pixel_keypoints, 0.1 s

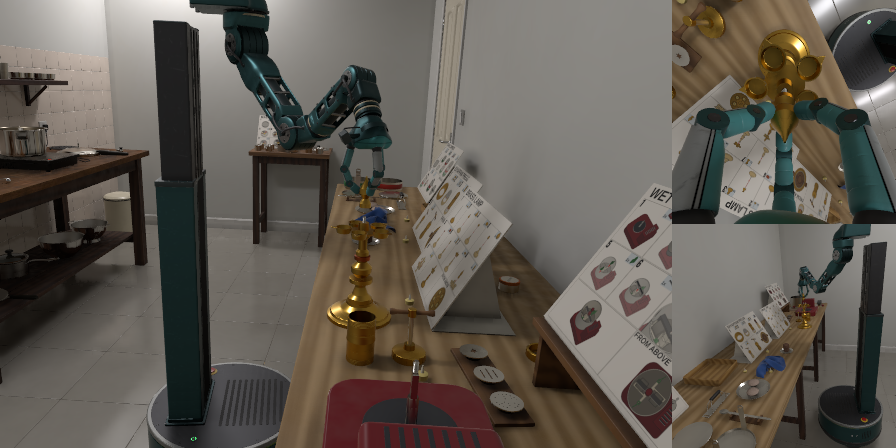R 69 -81 1135, -4 96 27, -38 -26 89, 22, tips 0 -19 151, 17 10 151, -17 10 151. Base. Camera 535, 4 -96 -26

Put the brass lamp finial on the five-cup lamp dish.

R531376504531456509526453498t500524486i470482479m528484480 B500500500
